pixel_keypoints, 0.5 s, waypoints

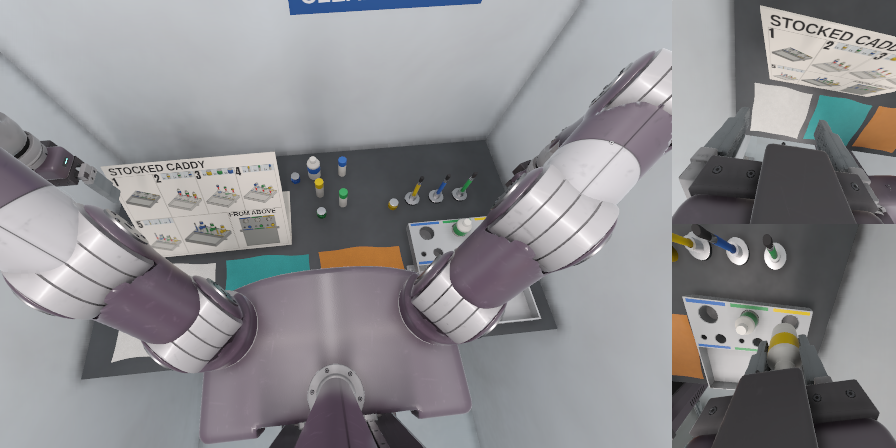R 457 -61 766, -2 41 91, 92 -35 17, 41. L -500 -55 583, 0 41 91, 100 -9 4, 94. Base. Head -6 66. Camera 852, 0 -41 -91

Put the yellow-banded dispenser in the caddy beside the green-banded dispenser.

R691457584659492574672483571 L194403500 B501500500 E502498
